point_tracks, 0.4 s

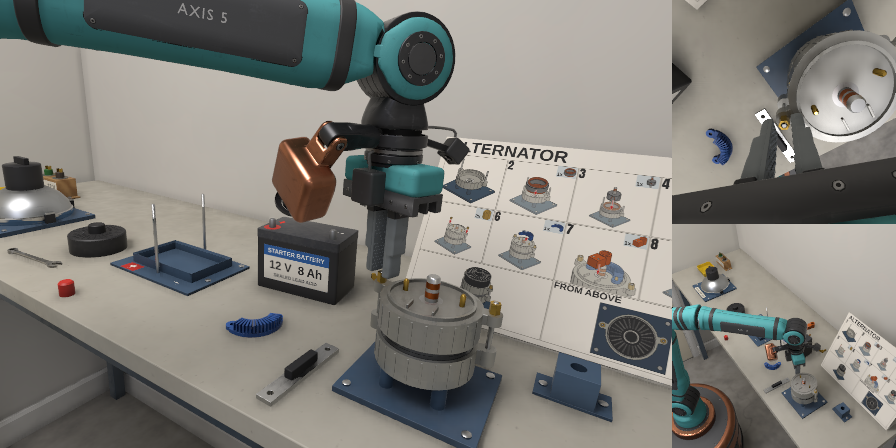R 56 46 495, -6 96 29, 62 26 -74, 16. Base. Camera 318, 5 -96 -29
0: (391.8, 160.9, 0.461)
1: (371.8, 257.4, 0.508)
2: (393.3, 267.4, 0.481)
base: (0.000, 0.000, 0.000)

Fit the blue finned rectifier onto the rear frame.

0: (346.2, 129.5, 0.471)
1: (311.7, 225.3, 0.520)
2: (369.2, 236.6, 0.491)
